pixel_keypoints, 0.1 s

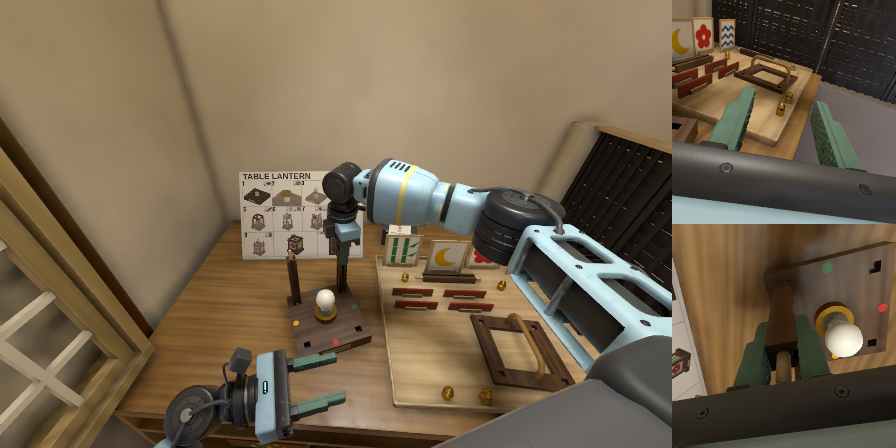R 16 83 648, 0 82 57, 31 54 -78, 21. L -4 255 416, 97 -13 19, 23 56 -80, 52. Base. Camera 1454, 0 -82 -57

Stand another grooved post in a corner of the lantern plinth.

R506488500501535513510559486 L423755501 B500500500
